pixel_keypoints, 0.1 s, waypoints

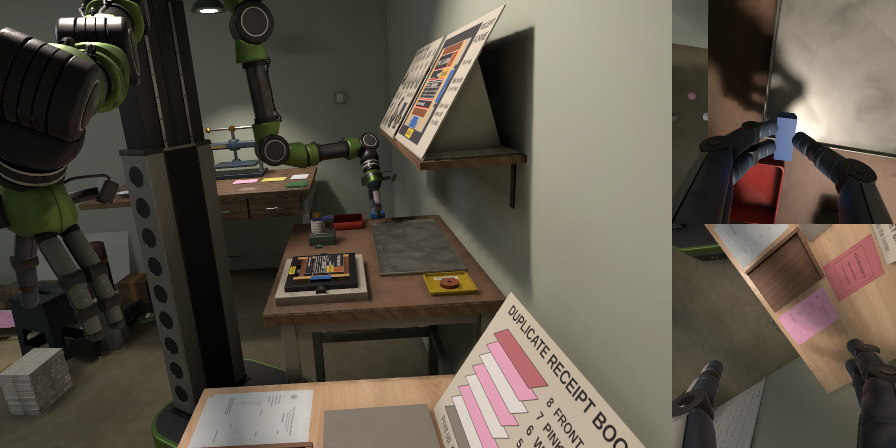R -296 90 471, 7 95 29, 86 9 -50, 126, tips 0 -75 146, 12 74 147, -12 74 147. L 148 -45 1547, 16 94 30, 5 30 -95, 15, tips 0 17 145, 12 -14 146, -12 -15 146. Base. Camera 473, -7 -96 -29

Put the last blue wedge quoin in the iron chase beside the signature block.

R198462500195605500268642500 L528418470535469472535467464t500489496i500508497m500508497 B499500500
